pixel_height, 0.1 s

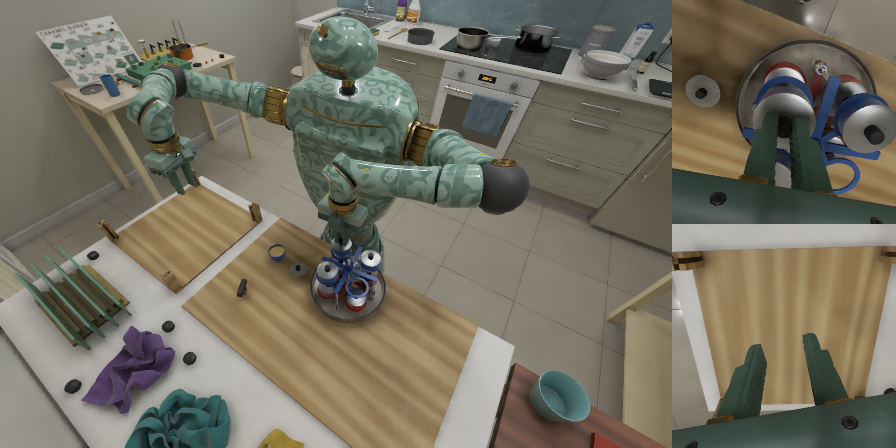R -408 535 632, 0 100 0, -39 0 -92, 32. L 17 603 499, -1 100 -1, 89 0 -46, 12. Base. Camera 773, 0 74 68, 100 0 0

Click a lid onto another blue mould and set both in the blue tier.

R185184238500500500500 L341241158500500500488 B500500500
